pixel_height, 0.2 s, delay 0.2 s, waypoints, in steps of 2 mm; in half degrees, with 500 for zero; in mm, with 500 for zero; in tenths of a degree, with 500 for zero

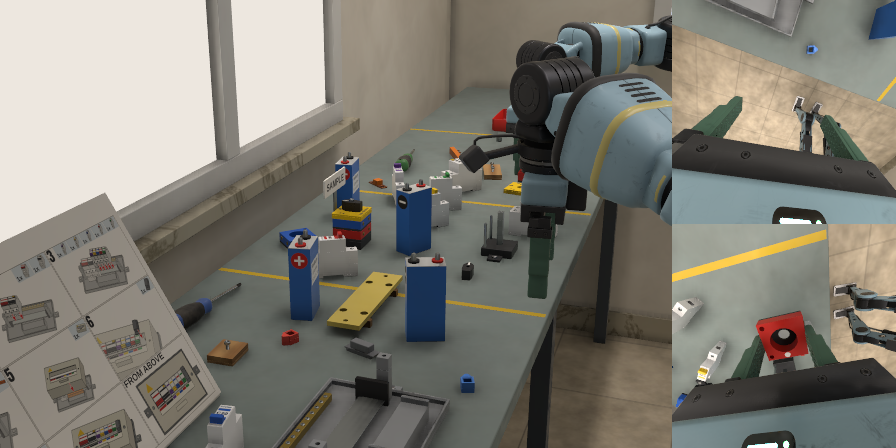R 371 493 1671, 0 100 0, 93 0 -37, 55. L 232 410 985, 0 100 -1, 28 1 96, 110. Base. Camera 1470, -1 34 94, 100 2 0

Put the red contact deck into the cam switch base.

R517177492500500501490 L540267530
